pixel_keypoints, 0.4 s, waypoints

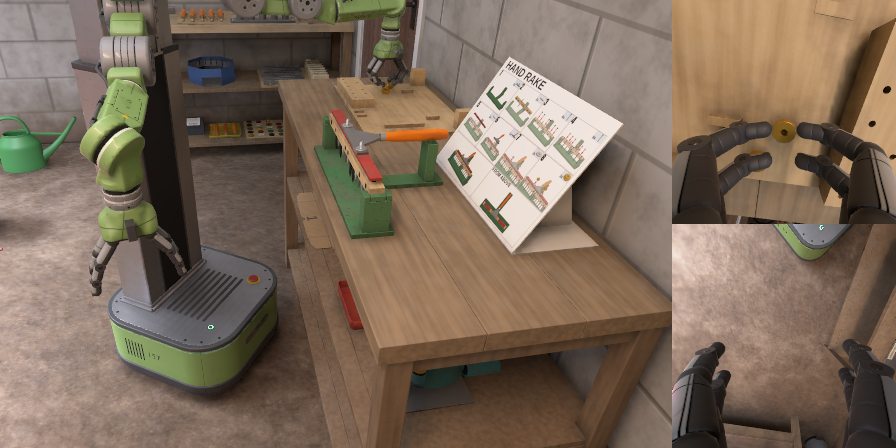R -358 89 975, -4 84 54, 90 -20 38, 126, tips 18 -74 147, 18 74 147, -18 74 147, -18 -74 147. L 166 -461 1781, -3 84 54, -94 16 -30, 24, tips 18 20 131, 18 -20 131, -18 -20 131, -18 20 131. Base. Camera 1399, 4 -84 -54

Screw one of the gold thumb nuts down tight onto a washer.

R292488500260586500344558500i500500500m500500500 L552250508541304507556303508t500498500i500502500m500502500r500498500 B500500500
